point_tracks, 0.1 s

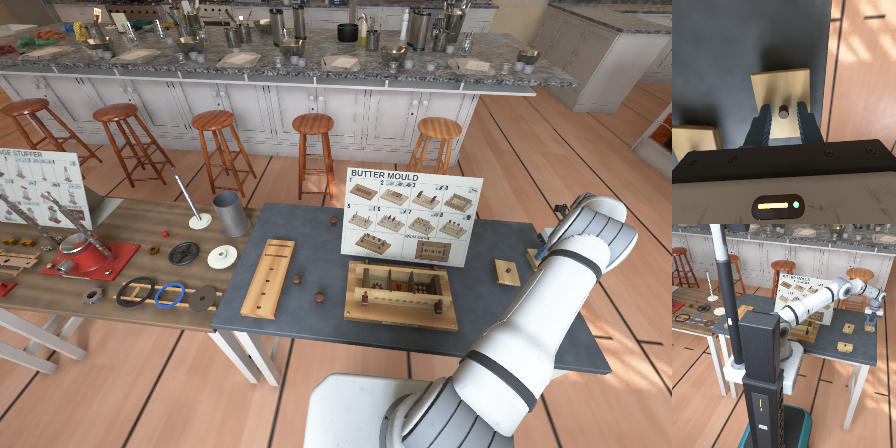R 700 111 899, 0 69 72, 100 6 -6, 30. Base. Camera 1563, 0 -69 -72
0: (565.8, 232.3, 0.812)
1: (536.0, 255.7, 0.900)
2: (551.5, 256.7, 0.897)
base: (0.000, 0.000, 0.000)

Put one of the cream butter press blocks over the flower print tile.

0: (565.9, 232.1, 0.812)
1: (536.0, 255.6, 0.900)
2: (551.5, 256.6, 0.897)
